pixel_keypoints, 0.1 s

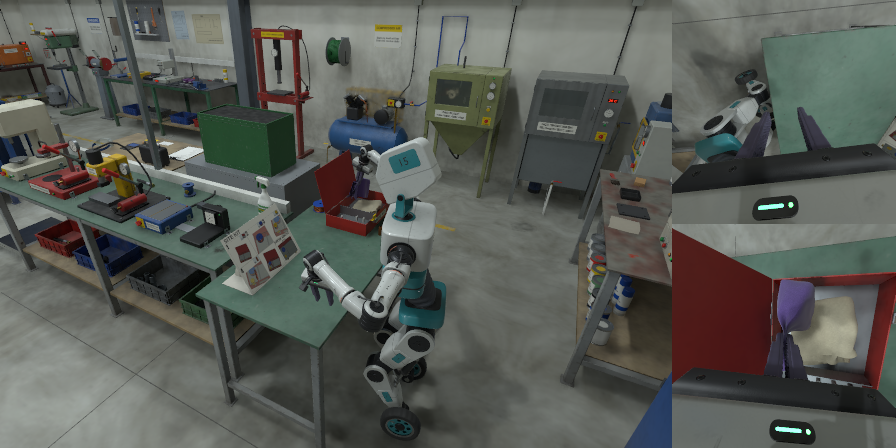R 142 -266 2523, -16 67 73, 78 54 -32, 5. L -47 310 1603, 13 69 71, -90 -21 38, 50. Base. Camera 1219, 0 -87 -50

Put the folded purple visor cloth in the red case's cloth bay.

R524423508519443507520443509 L483586500 B500500500
